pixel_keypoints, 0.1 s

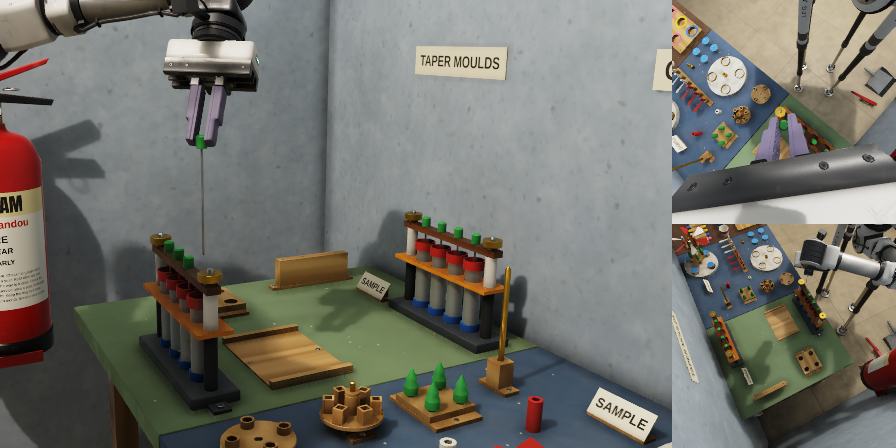R -165 -110 909, -9 95 -31, -99 -6 12, 12. Base. Camera 1237, 3 -97 -23

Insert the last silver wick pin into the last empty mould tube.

R371255494370383494354383490
